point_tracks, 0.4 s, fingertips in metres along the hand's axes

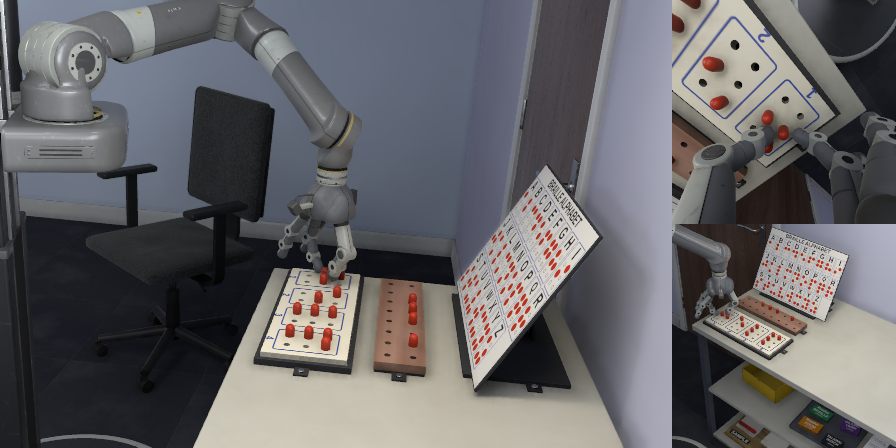R -21 84 1485, -7 94 32, -64 -29 71, 23, tips 0 -25 176, 30 105 171, 0 21 178, -30 106 170. Camera 1426, 7 -94 -32
0: (328.5, 208.0, 1.446)
1: (331.3, 268.3, 1.470)
2: (317.9, 261.2, 1.500)
3 thumb: (0.000, -0.025, 0.176)
4 index: (0.030, 0.105, 0.171)
5 middle: (0.000, 0.021, 0.178)
6 ring: (-0.030, 0.106, 0.170)

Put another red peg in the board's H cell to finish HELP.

0: (329.5, 198.6, 1.440)
1: (332.2, 259.3, 1.464)
2: (318.6, 252.3, 1.495)
3 thumb: (0.000, -0.024, 0.176)
4 index: (0.030, 0.124, 0.158)
5 middle: (0.000, 0.023, 0.178)
6 ring: (-0.030, 0.124, 0.158)
